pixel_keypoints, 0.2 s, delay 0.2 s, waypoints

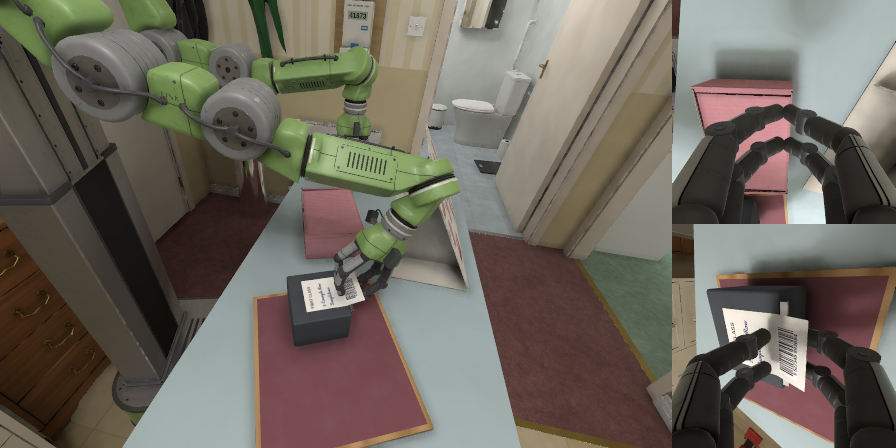R 27 122 598, -51 74 43, 83 29 48, 24, tips 19 -19 146, 18 20 146, -18 19 147, -18 -21 146. L 41 -175 874, -6 79 61, 99 -4 14, 0, tips 19 5 146, 18 -8 146, -18 -6 146, -18 7 146. Base. Camera 553, 6 -79 -61

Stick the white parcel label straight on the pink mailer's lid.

R548524498506586505520590495t500507500i500494500m500492500r500506500 L517349498517410499507410498t500498499i500504499m500503498r500497499 B500500500
